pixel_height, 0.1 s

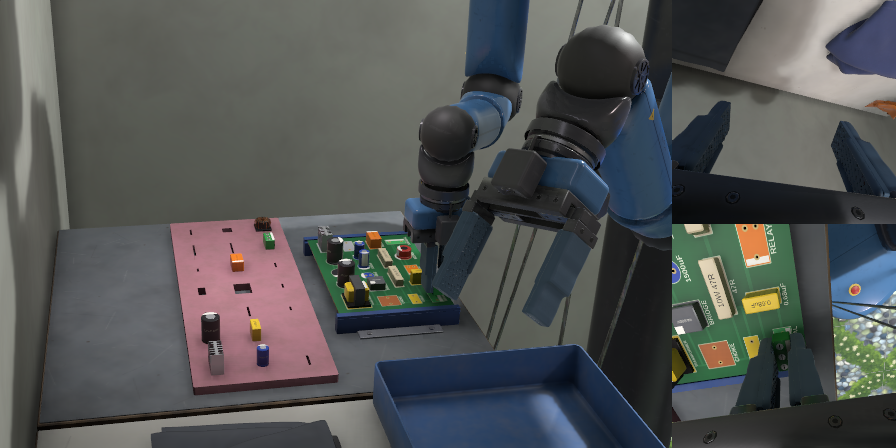R 165 649 1262, 0 100 0, 98 0 21, 14. L 144 385 729, -43 73 -53, 60 -20 -77, 94. Base. Camera 700, 1 41 91, 100 -3 0

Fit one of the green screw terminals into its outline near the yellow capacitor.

R435282048500501500496 L492292315500500500500
